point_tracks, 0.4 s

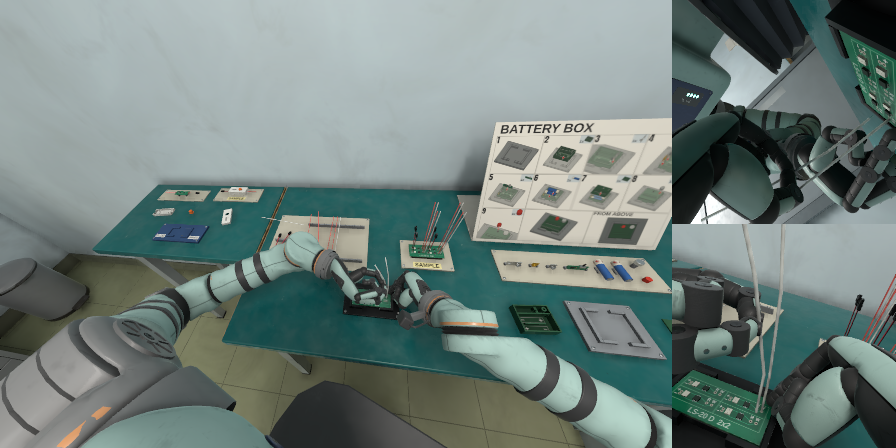R 129 159 524, -45 46 77, 20 -79 58, 0, tips 18 37 68, 14 40 105, 5 37 63. L 104 120 454, 99 -10 4, -10 -68 72, 0, tips 15 -34 91, 17 -44 92, 6 -37 55. Base. Head 29 39. Camera 533, -9 -66 -75
0: (429.6, 277.3, 0.432)
1: (389.9, 295.2, 0.519)
2: (390.4, 286.9, 0.530)
3: (0.018, 0.037, 0.068)
4: (0.014, 0.040, 0.105)
5: (0.005, 0.037, 0.063)
10: (327.2, 288.9, 0.450)
11: (384.8, 278.0, 0.462)
12: (387.4, 286.7, 0.447)
13: (0.015, -0.034, 0.091)
14: (0.017, -0.044, 0.092)
15: (0.006, -0.037, 0.055)
base: (0.000, 0.000, 0.000)
head: (0.498, 0.681)

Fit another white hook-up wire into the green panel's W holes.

0: (429.3, 277.3, 0.433)
1: (389.7, 295.2, 0.520)
2: (390.2, 287.0, 0.532)
3: (0.018, 0.038, 0.068)
4: (0.013, 0.046, 0.107)
10: (327.8, 289.7, 0.451)
11: (385.2, 278.9, 0.463)
12: (387.8, 287.5, 0.449)
13: (0.015, -0.038, 0.089)
14: (0.017, -0.041, 0.090)
15: (0.006, -0.037, 0.056)
